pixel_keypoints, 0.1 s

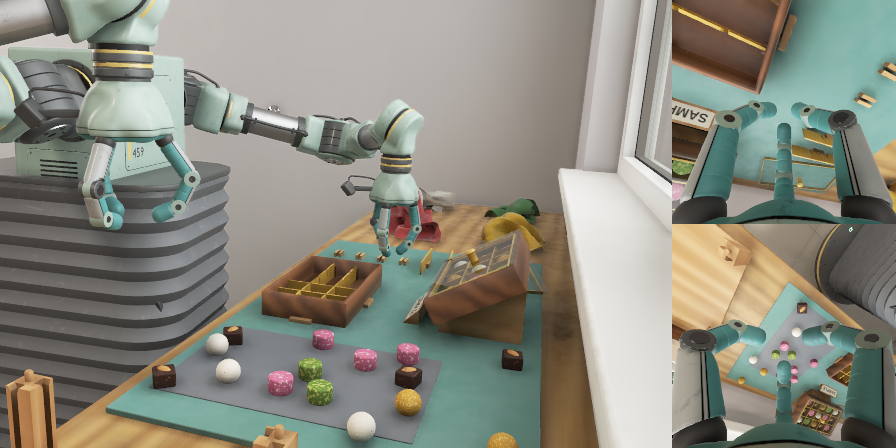R -221 -2 662, -3 97 23, 23 -22 95, 44, tips 0 -30 132, 26 15 132, -26 15 132. L 107 46 1204, -4 97 23, -56 -21 80, 21, tips 0 18 147, 16 -9 147, -16 -9 147. Base. Camera 384, 4 -97 -22

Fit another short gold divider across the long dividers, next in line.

R290328500277507497311486503t500500500i500500500m500500500 L577438540566522534581527544t500500500i500500500m500500500 B500500500
